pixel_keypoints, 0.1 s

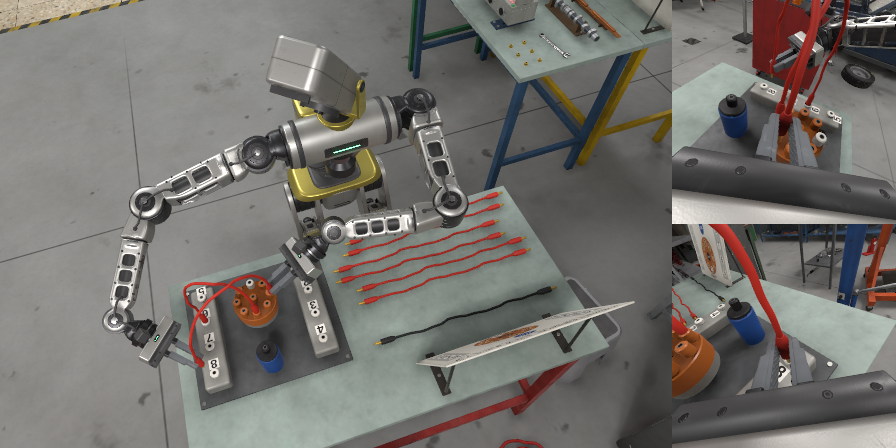R -343 334 1191, 86 49 11, -38 78 -50, 14. L -158 155 1217, -73 67 12, -54 -68 50, 14. Base. Camera 1275, -7 -56 -83

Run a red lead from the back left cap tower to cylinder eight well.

R324673503370701500365712506 L465551503429594500433603506 B500500500
